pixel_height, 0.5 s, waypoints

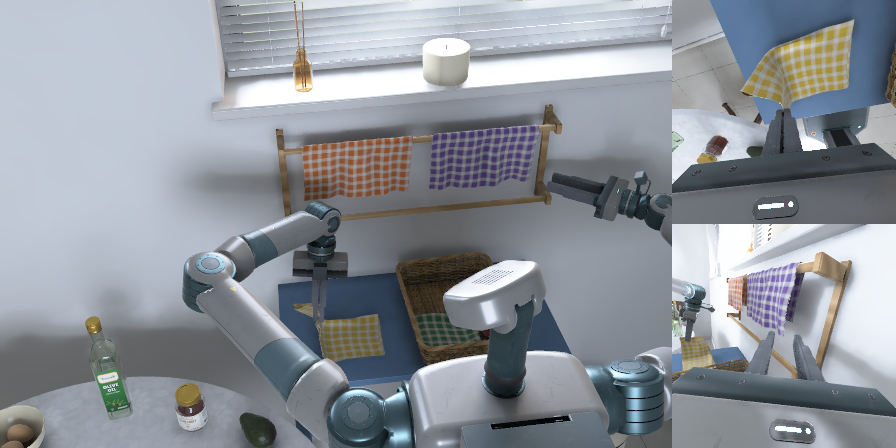R 499 1025 1571, -86 -4 50, 50 0 86, 35. L -102 1235 1340, -9 98 -20, 100 9 -1, 2. Base. Camera 1364, -3 58 81, 100 5 0

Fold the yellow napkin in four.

R554182339 L338316118495500546498 B500500500
